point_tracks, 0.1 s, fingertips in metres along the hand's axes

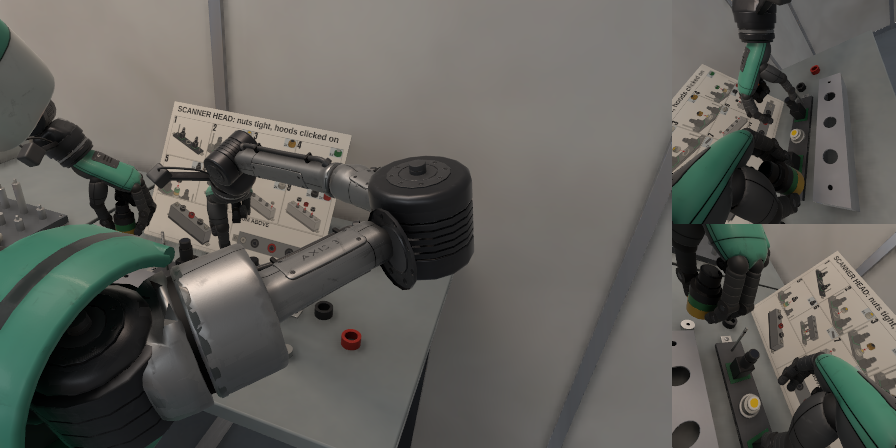R -199 27 877, -4 86 50, -30 -49 82, 58, tips 15 10 125, 24 84 126, 7 83 125, -10 41 63, -22 40 57. L -363 4 861, -5 87 49, -98 6 -21, 24, tips 15 -27 124, 24 -68 125, 6 -65 125, -10 -43 56, -22 -41 51. Base. Camera 598, 5 -87 -50
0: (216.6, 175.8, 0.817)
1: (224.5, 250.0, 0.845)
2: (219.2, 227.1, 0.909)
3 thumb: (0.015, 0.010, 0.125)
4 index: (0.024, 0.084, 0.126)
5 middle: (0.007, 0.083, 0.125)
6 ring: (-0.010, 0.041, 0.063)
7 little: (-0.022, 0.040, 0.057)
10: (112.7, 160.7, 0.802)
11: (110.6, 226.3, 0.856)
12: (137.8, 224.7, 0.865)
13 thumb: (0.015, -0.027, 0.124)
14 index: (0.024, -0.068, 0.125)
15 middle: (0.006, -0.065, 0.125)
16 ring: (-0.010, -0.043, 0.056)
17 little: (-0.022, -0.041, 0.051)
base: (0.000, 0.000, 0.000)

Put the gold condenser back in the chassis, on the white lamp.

0: (226.6, 188.4, 0.776)
1: (227.7, 268.4, 0.797)
2: (234.5, 238.9, 0.875)
3 thumb: (0.016, 0.004, 0.125)
4 index: (0.024, 0.090, 0.125)
5 middle: (0.007, 0.089, 0.125)
6 ring: (-0.010, 0.041, 0.064)
7 little: (-0.021, 0.040, 0.058)
10: (147.4, 162.4, 0.812)
11: (148.0, 227.0, 0.867)
12: (165.4, 225.4, 0.875)
13 thumb: (0.019, -0.057, 0.113)
14 index: (0.021, -0.049, 0.118)
15 middle: (0.006, -0.053, 0.120)
17 little: (-0.021, -0.041, 0.052)
